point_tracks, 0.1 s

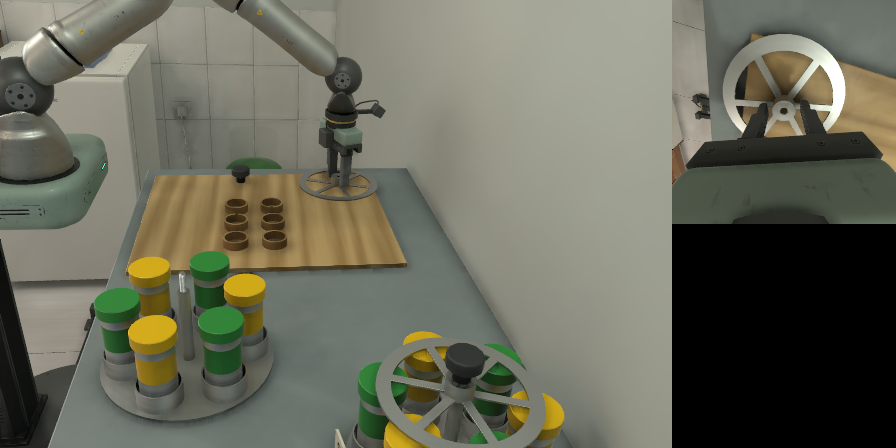R 5 -104 1347, -5 88 47, 47 43 -77, 46. Base. Camera 1414, 5 -88 -47
0: (340.0, 124.5, 1.291)
1: (330.4, 170.7, 1.373)
2: (344.4, 181.8, 1.322)
base: (0.000, 0.000, 0.000)

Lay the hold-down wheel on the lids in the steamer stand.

0: (340.0, 124.0, 1.291)
1: (334.5, 173.6, 1.357)
2: (340.1, 178.0, 1.337)
